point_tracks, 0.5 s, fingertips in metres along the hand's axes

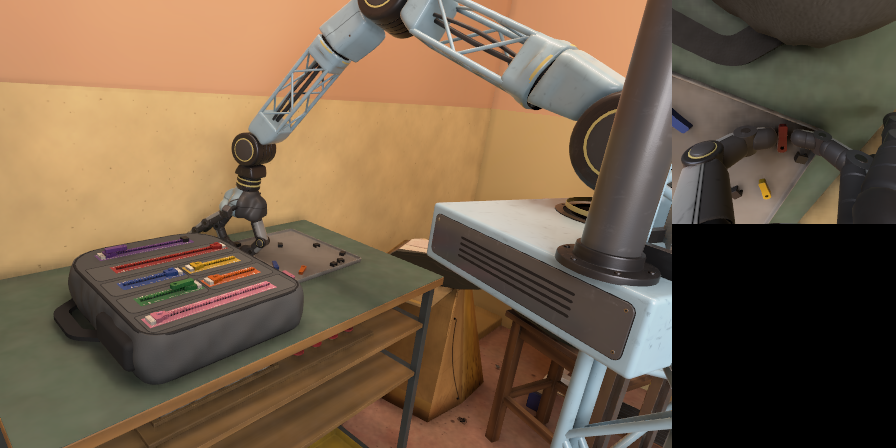R -260 69 1185, -22 91 35, -91 -32 25, 16, tips 0 -20 158, 30 124 157, 0 19 160, -30 125 157. Base. Camera 1184, 9 -95 -30
0: (243.4, 207.3, 1.144)
1: (242.3, 251.5, 1.181)
2: (230.7, 247.0, 1.190)
3 thumb: (0.000, -0.020, 0.158)
4 index: (0.030, 0.124, 0.157)
5 middle: (0.000, 0.019, 0.160)
6 ring: (-0.030, 0.125, 0.157)
base: (0.000, 0.000, 0.000)

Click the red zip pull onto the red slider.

0: (243.4, 208.6, 1.144)
1: (241.0, 252.2, 1.183)
2: (231.8, 248.6, 1.190)
3 thumb: (0.000, -0.015, 0.157)
4 index: (0.030, 0.124, 0.158)
5 middle: (0.000, 0.014, 0.160)
